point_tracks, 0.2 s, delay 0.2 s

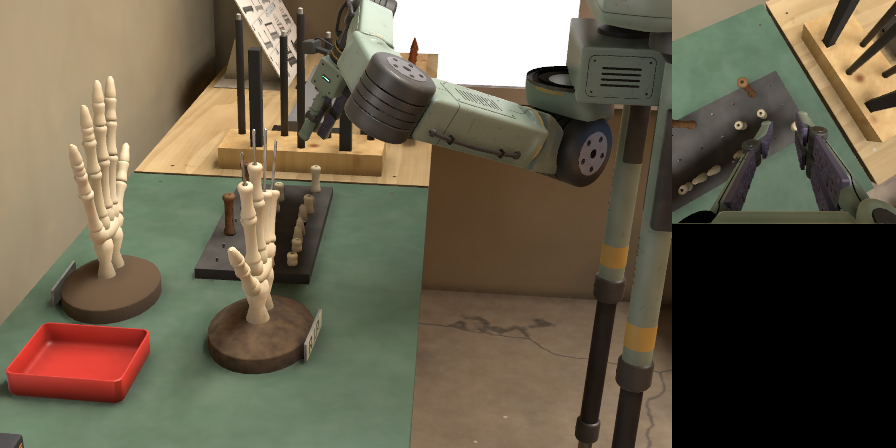R -40 -172 1732, -39 70 60, 57 -32 76, 29. Base. Camera 1491, 1 -92 -40
0: (339.3, 72.6, 1.661)
1: (304.6, 129.6, 1.714)
2: (320.7, 122.8, 1.751)
base: (0.000, 0.000, 0.000)

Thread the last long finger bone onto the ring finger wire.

0: (341.1, 97.7, 1.706)
1: (307.2, 151.8, 1.761)
2: (323.5, 144.9, 1.797)
